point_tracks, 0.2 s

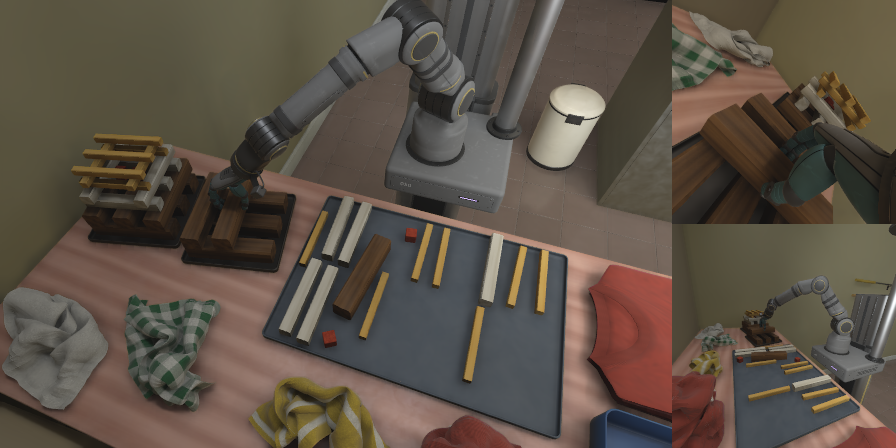R -226 -41 918, 3 60 80, -99 -8 10, 37, tips 13 15 105, 18 64 105, 3 64 106. Base. Camera 790, -3 -60 -80
0: (217.7, 164.9, 0.823)
1: (244.2, 205.1, 0.915)
2: (219.2, 203.1, 0.921)
3: (0.013, 0.015, 0.105)
4: (0.018, 0.064, 0.105)
5: (0.003, 0.064, 0.106)
base: (0.000, 0.000, 0.000)

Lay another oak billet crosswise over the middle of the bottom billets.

0: (219.0, 168.1, 0.830)
1: (241.9, 207.4, 0.923)
2: (223.5, 206.0, 0.928)
3: (0.013, 0.025, 0.103)
4: (0.017, 0.057, 0.104)
5: (0.003, 0.060, 0.104)
